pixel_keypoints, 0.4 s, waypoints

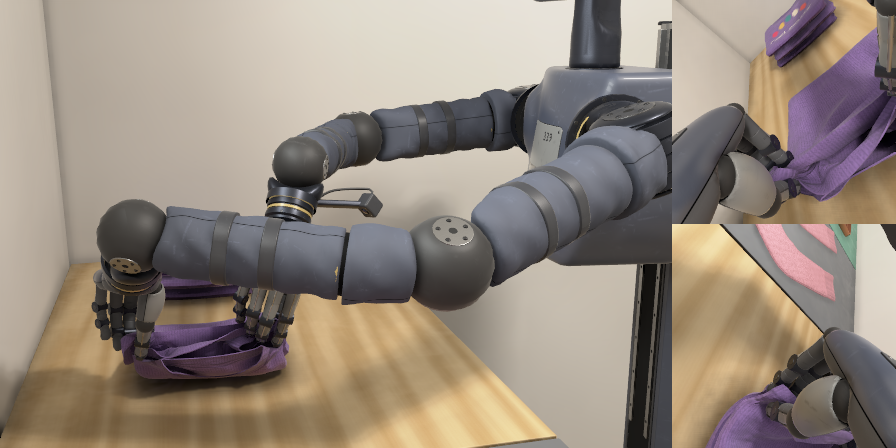R -79 135 968, -27 93 26, 4 29 -96, 2, tips 15 34 125, 22 52 126, 3 50 127, -12 47 122, -28 49 109. L -236 144 946, -13 90 41, 25 43 -87, 2, tips 13 -33 124, 21 -49 125, 2 -49 126, -13 -47 122, -28 -49 109. Base. Camera 1226, -2 -97 -23

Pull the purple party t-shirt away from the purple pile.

R448376578427504562426509567t502519494i498490496m501492496r500500500l500501500 L314384573302519560302512555t506465484i497520490m503511494r500500500l500499500 B500500500
